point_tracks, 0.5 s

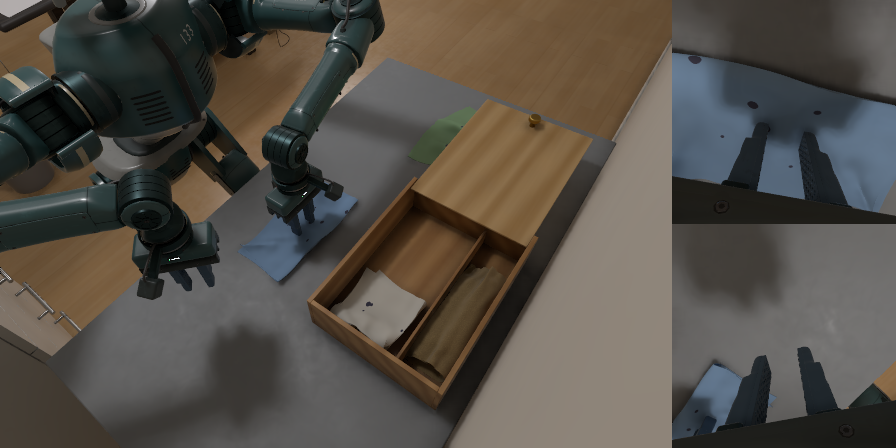R -224 92 723, 6 59 81, -98 18 -5, 26. L -67 -2 901, 8 60 80, -62 66 -43, 30. Base. Camera 739, -6 -59 -80
0: (170.4, 238.3, 0.626)
1: (211.3, 276.9, 0.724)
2: (183.1, 282.1, 0.722)
10: (292.6, 182.3, 0.805)
11: (293.9, 230.1, 0.891)
12: (309.8, 213.9, 0.912)
base: (0.000, 0.000, 0.000)

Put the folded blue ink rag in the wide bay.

0: (170.5, 238.3, 0.626)
1: (211.4, 276.9, 0.724)
2: (183.1, 282.1, 0.722)
10: (293.2, 185.5, 0.812)
11: (294.8, 232.3, 0.898)
12: (310.0, 216.8, 0.918)
